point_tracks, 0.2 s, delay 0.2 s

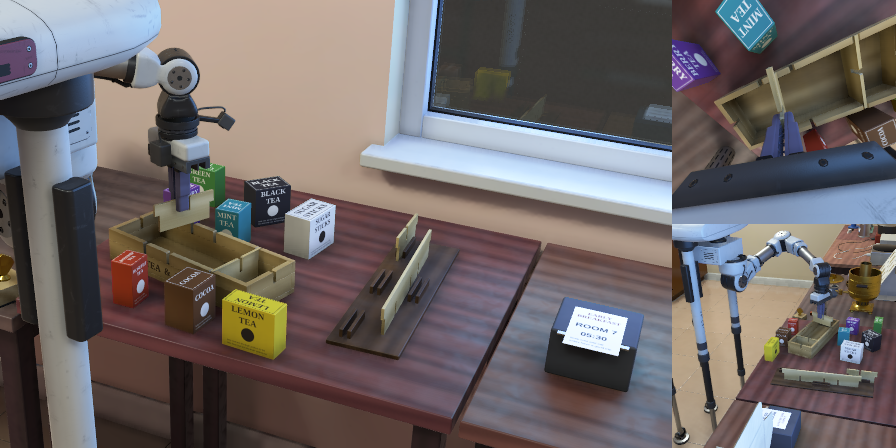R -261 -36 1578, -4 91 41, 68 33 -66, 4. Base. Camera 750, 5 -91 -41
0: (177.0, 133.3, 1.529)
1: (174.8, 199.1, 1.586)
2: (183.0, 203.6, 1.570)
base: (0.000, 0.000, 0.000)

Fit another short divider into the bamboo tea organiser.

0: (163.3, 136.4, 1.533)
1: (161.6, 202.7, 1.588)
2: (170.0, 205.8, 1.578)
